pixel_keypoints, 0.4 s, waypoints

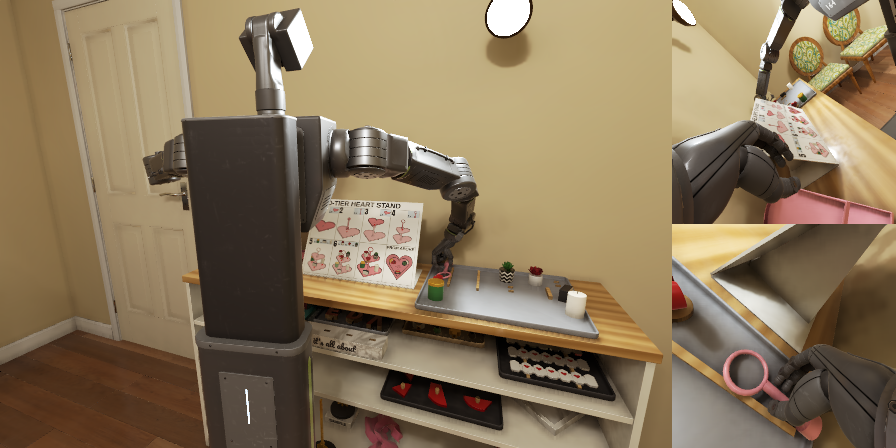R 398 163 1237, 28 95 15, -84 17 51, 18, tips 13 24 104, 20 54 105, 5 55 105, -8 34 54, -18 33 48. L -252 -89 1277, 19 96 19, -94 12 31, 20, tips 13 -23 104, 20 -55 105, 6 -55 105, -8 -33 55, -18 -33 50. Base. Camera 463, -2 -98 -22

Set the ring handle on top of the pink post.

R600520499611566502604567498t500505500i500496500m500495500r500500502l500500501 L426416500427465501438462499t500500499i500499500m500500500l500500500 B500500500
